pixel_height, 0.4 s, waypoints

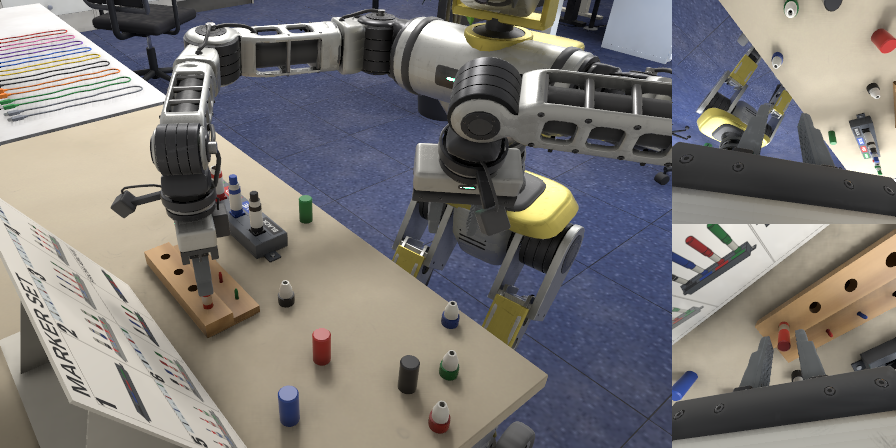R -187 522 609, 0 100 0, -31 0 95, 28. L 148 391 565, 4 92 38, -99 0 11, 35. Base. Camera 601, 0 57 82, 100 -1 0

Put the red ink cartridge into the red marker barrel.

R202278079500500500479 L452222210 B500500500
